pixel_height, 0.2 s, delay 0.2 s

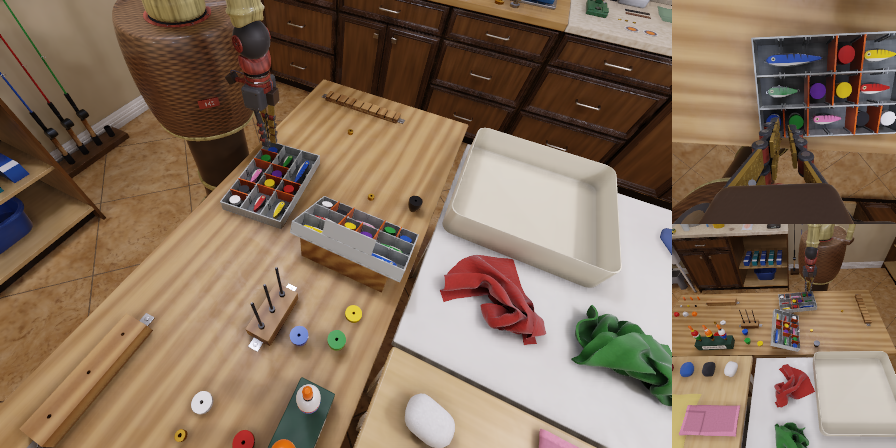R -175 620 759, 0 100 0, -34 0 -94, 13. Base. Camera 707, 4 81 59, 100 -5 0

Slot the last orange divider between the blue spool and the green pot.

R263116161500500500540 B500500500
